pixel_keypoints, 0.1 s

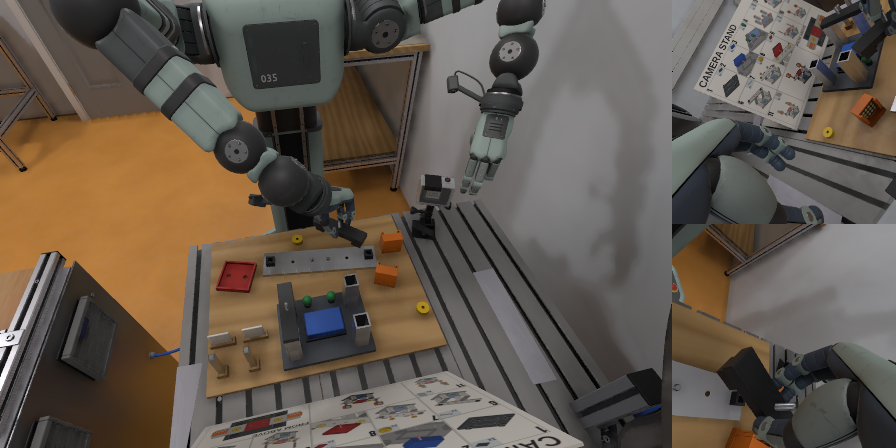R 6 5 645, 23 74 64, 51 -64 57, 21, tips 13 23 104, 21 56 105, 5 56 105, -8 34 49. L 245 -83 617, 2 66 75, 32 -72 62, 44, tips 12 -11 104, 20 -68 105, 5 -68 105, -8 -34 56. Base. Camera 635, 0 -66 -75

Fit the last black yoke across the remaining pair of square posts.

R496444463502532467513522450t502520493i498489497m500491496r500501499 L654343501633412503631449498t500500500i500500500m500500500r500500500 B500500500
